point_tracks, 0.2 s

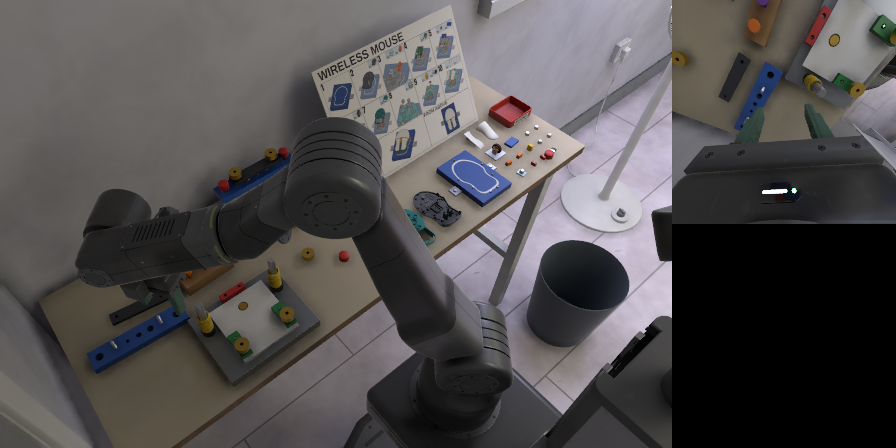R -305 137 950, 3 63 77, 95 23 -23, 58. Base. Camera 945, -2 -63 -77
0: (140.5, 261.8, 0.857)
1: (142.3, 295.3, 0.959)
2: (181.2, 307.1, 0.942)
base: (0.000, 0.000, 0.000)

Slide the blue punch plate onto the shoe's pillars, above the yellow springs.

0: (122.0, 269.9, 0.874)
1: (129.6, 297.0, 0.982)
2: (158.8, 319.2, 0.951)
